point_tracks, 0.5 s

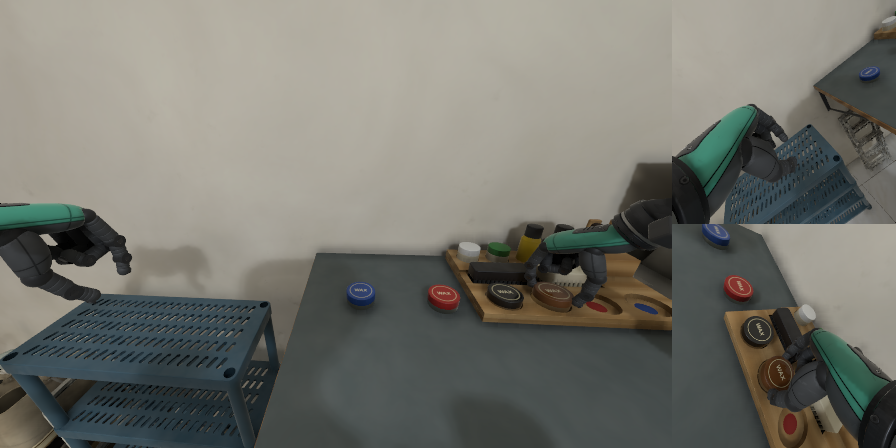R 387 116 445, 3 92 40, -56 -31 77, 32, tips 15 14 124, 15 78 126, 7 45 63, -10 43 56, -22 42 51. L -289 69 313, 20 79 58, -25 61 -75, 14, tips 15 -26 124, 15 -68 125, 6 -43 74, -10 -40 66, -21 -39 60. Base. Head 6 10. Camera 341, -3 -91 -40
0: (576.7, 226.7, 0.397)
1: (571.8, 296.2, 0.424)
2: (535.5, 281.1, 0.465)
3: (0.015, 0.014, 0.124)
4: (0.015, 0.078, 0.126)
5: (0.007, 0.045, 0.063)
6: (-0.010, 0.043, 0.056)
7: (-0.022, 0.042, 0.051)
10: (14.1, 196.2, 0.244)
11: (90.9, 289.0, 0.301)
12: (116.9, 267.5, 0.326)
13: (0.015, -0.026, 0.124)
14: (0.015, -0.068, 0.125)
15: (0.006, -0.043, 0.074)
16: (-0.010, -0.040, 0.066)
17: (-0.021, -0.039, 0.060)
base: (0.000, 0.000, 0.000)
head: (0.105, 0.174)

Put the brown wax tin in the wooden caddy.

0: (575.4, 231.0, 0.400)
1: (565.0, 297.4, 0.433)
2: (539.4, 286.5, 0.462)
3: (0.016, 0.029, 0.122)
4: (0.017, 0.062, 0.123)
6: (-0.011, 0.043, 0.056)
7: (-0.021, 0.041, 0.052)
10: (13.9, 196.2, 0.244)
11: (90.7, 289.0, 0.301)
12: (116.8, 267.6, 0.326)
